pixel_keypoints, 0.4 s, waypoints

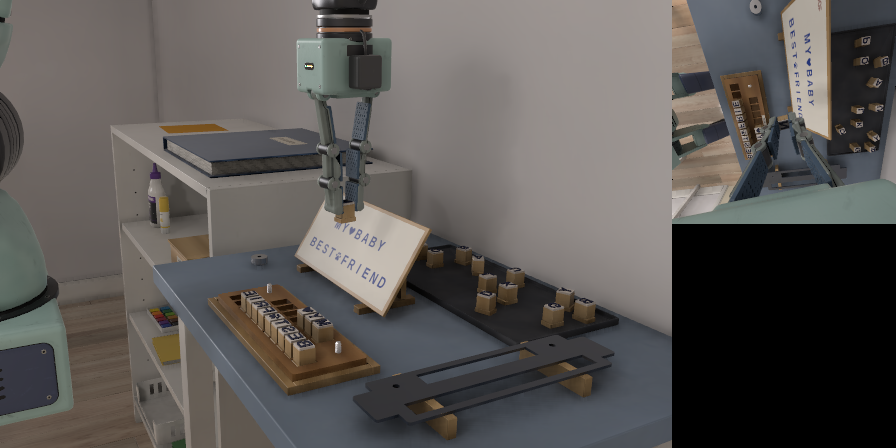R 10 -36 822, 0 96 27, 82 -15 55, 17. Base. Camera 333, 0 -96 -26

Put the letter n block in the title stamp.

R428348499420499502442494495 B500500500
